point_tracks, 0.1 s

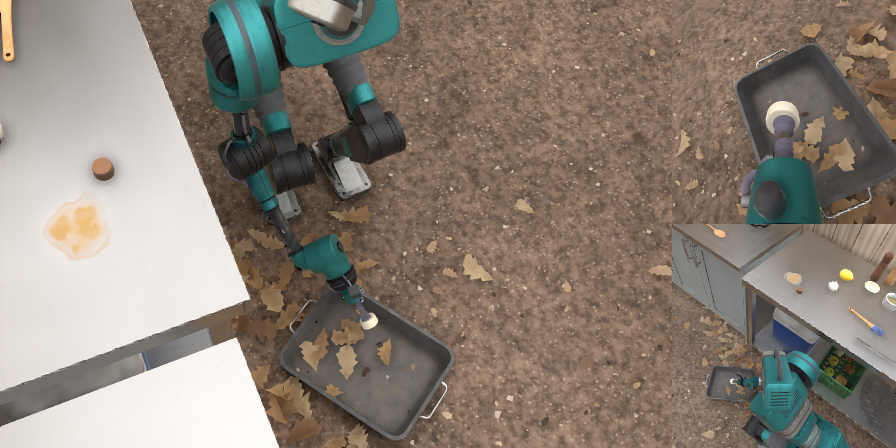R 69 213 1973, 48 82 30, -76 56 -32, 0. Camera 2044, 2 -47 -88
0: (340.0, 274.7, 1.937)
1: (368.9, 314.9, 1.976)
2: (362.2, 320.2, 1.970)

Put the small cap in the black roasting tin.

0: (326.1, 282.5, 1.958)
1: (354.0, 323.2, 1.995)
2: (347.3, 328.3, 1.988)
